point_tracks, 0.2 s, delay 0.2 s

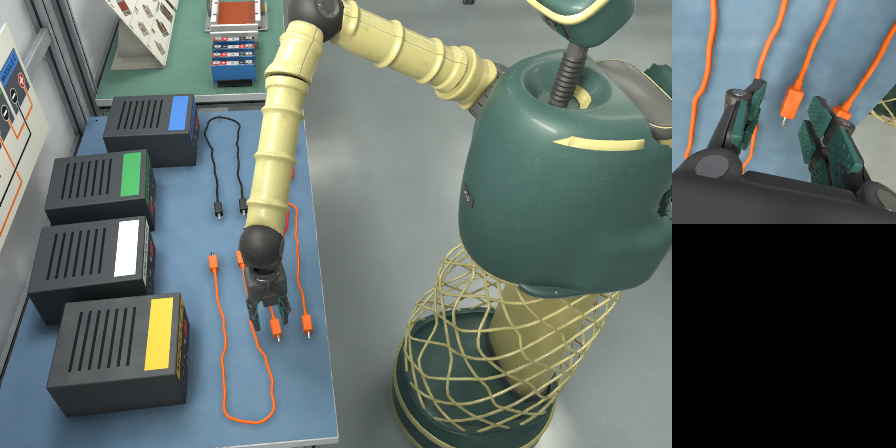R -148 200 1277, -2 70 72, 96 -19 22, 48. Camera 1978, 2 -69 -72
0: (264.6, 279.4, 1.191)
1: (252.9, 316.7, 1.270)
2: (283.2, 309.7, 1.285)

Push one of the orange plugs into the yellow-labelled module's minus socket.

0: (270.2, 282.6, 1.212)
1: (260.9, 318.4, 1.292)
2: (285.4, 313.1, 1.304)
